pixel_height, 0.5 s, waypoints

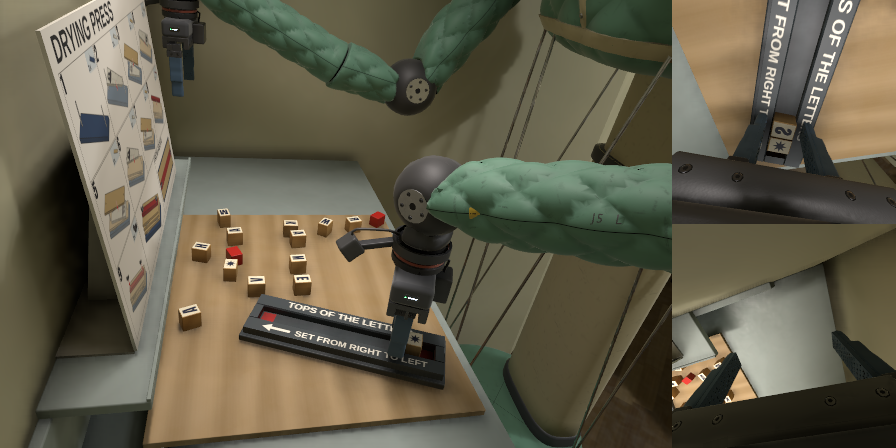R -276 272 959, 0 100 0, -9 0 100, 110. L 132 435 463, -1 100 0, 22 0 98, 41. Camera 487, 6 51 86, 99 -11 0

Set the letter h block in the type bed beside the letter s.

R183080214500500500500 L397322071500499499500
